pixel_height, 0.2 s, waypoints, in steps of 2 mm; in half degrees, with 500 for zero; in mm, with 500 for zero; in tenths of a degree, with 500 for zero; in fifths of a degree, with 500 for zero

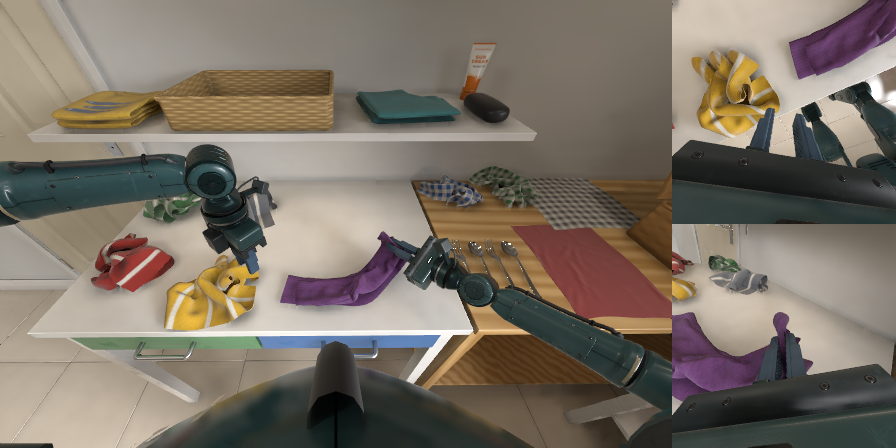R 147 455 410, -65 20 74, 62 -42 66, 8. L -179 385 299, 0 100 0, 78 0 -63, 26. Base. Head 0 43. Camera 1371, 0 68 73, 100 0 0

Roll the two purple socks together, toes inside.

R390243460508499497501 L247262493 B501501500 E501499
